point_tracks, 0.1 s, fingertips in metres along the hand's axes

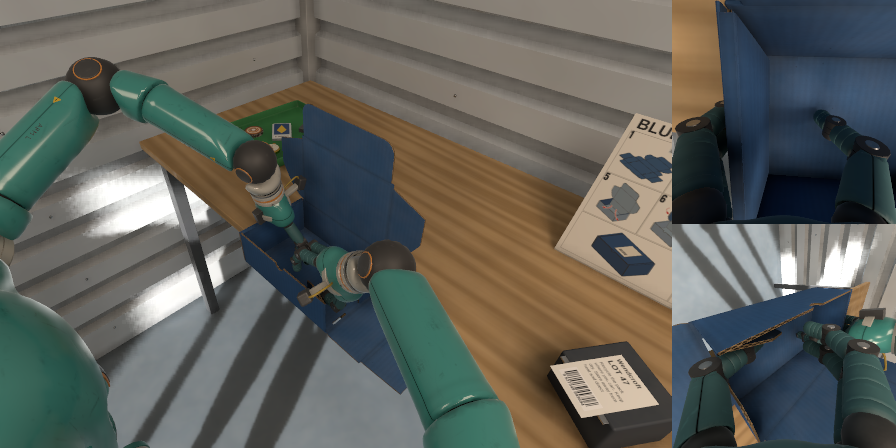R -42 95 729, -45 17 88, -48 -87 -8, 42, tips 0 -30 145, 12 29 146, -12 29 146. L -103 32 883, 14 58 80, 68 53 -50, 67, tips 0 42 145, 12 -42 147, -12 -42 147. Base. Camera 1424, 0 -76 -65
0: (343.3, 272.8, 0.624)
1: (319.7, 292.3, 0.732)
2: (302.3, 261.6, 0.727)
3 thumb: (0.000, -0.030, 0.145)
4 index: (0.012, 0.029, 0.146)
5 middle: (-0.012, 0.029, 0.146)
10: (271.9, 203.3, 0.787)
11: (299.7, 249.8, 0.861)
12: (274.0, 227.1, 0.905)
13 thumb: (0.000, 0.042, 0.145)
14 index: (0.012, -0.042, 0.147)
15 middle: (-0.012, -0.042, 0.147)
base: (0.000, 0.000, 0.000)

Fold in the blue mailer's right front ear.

0: (365.8, 275.2, 0.621)
1: (338.7, 294.4, 0.729)
2: (321.4, 263.5, 0.724)
3 thumb: (0.000, -0.030, 0.146)
5 middle: (-0.012, 0.030, 0.147)
10: (274.1, 209.4, 0.793)
11: (301.7, 256.5, 0.868)
12: (272.5, 229.6, 0.915)
13 thumb: (0.000, 0.054, 0.146)
